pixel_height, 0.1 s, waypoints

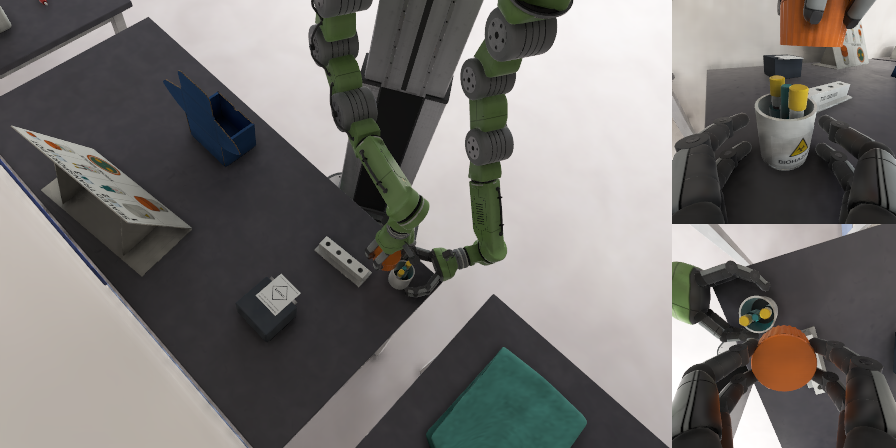R 244 1225 547, 0 100 0, -85 0 -53, 53, tips 19 -34 146, 18 35 146, -18 34 146, -18 -34 146. L 313 1343 536, -94 22 -25, -26 0 97, 77, tips 18 46 147, 18 -47 147, -18 -47 147, -18 47 147. Base. Camera 1372, 8 89 46, 100 -9 0

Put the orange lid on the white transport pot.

R387253147500501500485t499537486i502447474m502448474r502552474 L403274029500500500498t500499500i500503500m500503500r500497500 B500500501
